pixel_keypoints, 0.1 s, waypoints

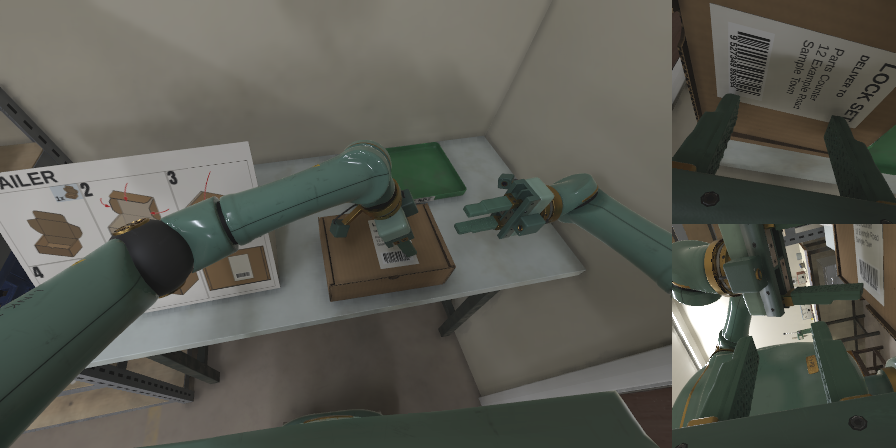R 228 -8 508, -98 19 -12, 2 58 81, 40. L 134 22 573, 46 46 76, -16 -80 58, 64. Base. Camera 581, 0 -59 -81

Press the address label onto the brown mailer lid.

R691472498635477500624506501 L548475519562495515574546517 B500500500
